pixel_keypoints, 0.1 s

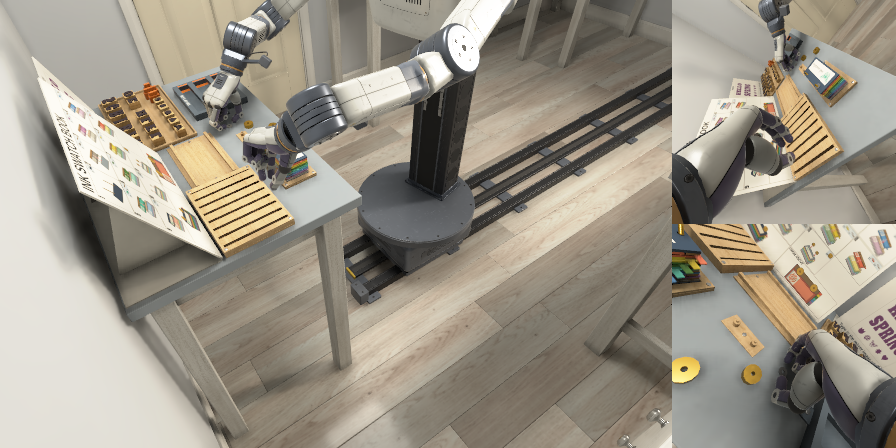R -287 -261 1198, 4 71 70, -61 57 -55, 11, tips 17 28 106, 18 66 108, 6 43 74, -10 40 66, -21 39 60. L -120 -85 823, -25 72 64, 54 66 -53, 13, tips 15 -33 125, 24 -60 125, 7 -61 126, -10 -40 66, -21 -39 60. Base. Camera 1467, -6 -69 -72

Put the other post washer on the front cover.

R383292500396351498390357502t500500500i500500500m499501500r499500500l500500499 L446346500439439498429421502t500500500r500500500l500500500 B500500500
